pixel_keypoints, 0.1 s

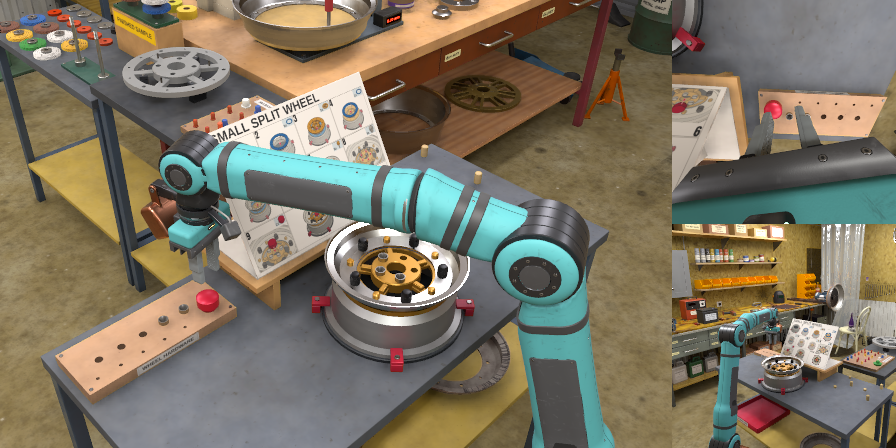R -230 81 1294, -1 80 61, -50 52 -69, 31. Base. Camera 986, 2 -80 -60

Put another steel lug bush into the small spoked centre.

R325501516342568515325593514 B500500500
